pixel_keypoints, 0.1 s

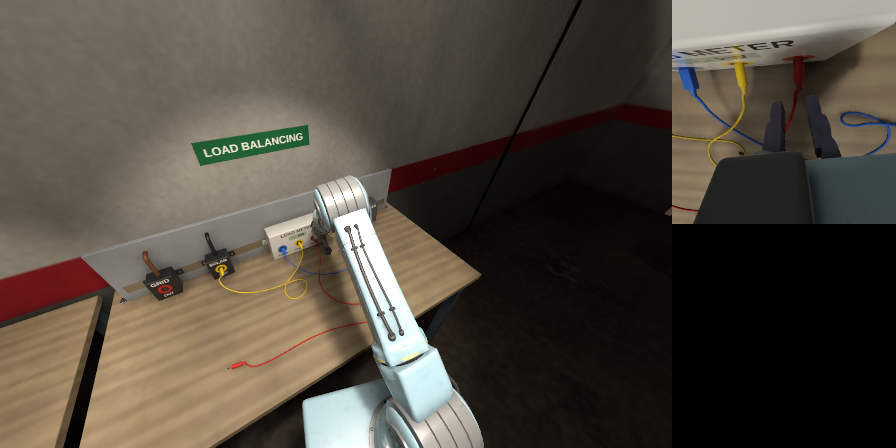R -85 61 947, -28 45 85, 80 -38 46, 22. Base. Camera 744, 0 -77 -64

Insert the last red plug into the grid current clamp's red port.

R490510464476535456483526464 B500500500
